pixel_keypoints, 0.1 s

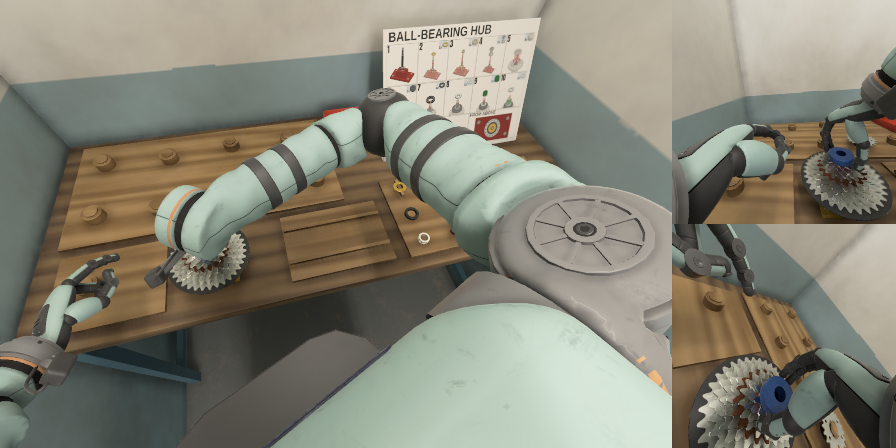R -246 36 527, -5 54 84, -66 -65 38, 52, tips 12 7 104, 18 72 105, 4 72 105. L -316 99 438, 42 -6 90, 60 77 -23, 0, tips 28 -65 80, 24 -92 101, 4 -34 54. Base. Camera 576, 5 -53 -84

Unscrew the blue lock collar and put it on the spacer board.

R336470500375537515354519486t500512500i500488500m500488500 L178638501294605501288589501t500500500m500500500 B500500500
